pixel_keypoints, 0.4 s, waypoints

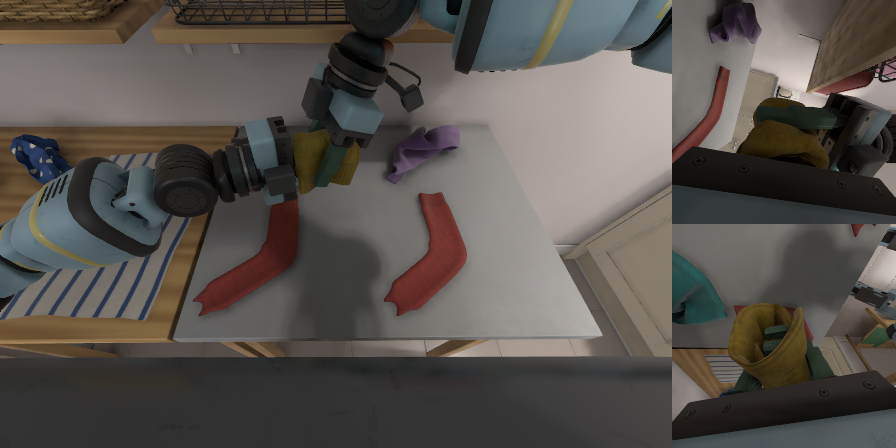R -30 -87 388, -38 64 67, 36 77 -53, 48. L 5 -106 382, 94 -25 24, 5 -60 -80, 8. Base. Head 0 56. Camera 467, 0 -56 -83

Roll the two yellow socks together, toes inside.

R513306525468397509483442511 L421418503503390524502409513 B500500500 E500499
